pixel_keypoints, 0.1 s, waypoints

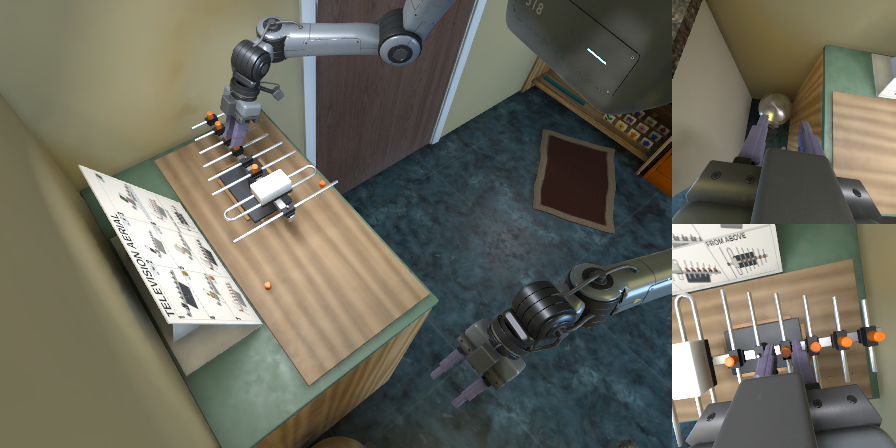R -259 -219 1084, -34 69 64, -60 -68 41, 24. L 195 276 735, -56 71 43, -56 -71 43, 44. Base. Camera 967, 4 -54 -84

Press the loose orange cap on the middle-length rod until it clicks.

R400309489402378501393362501 L662677500 B500500500
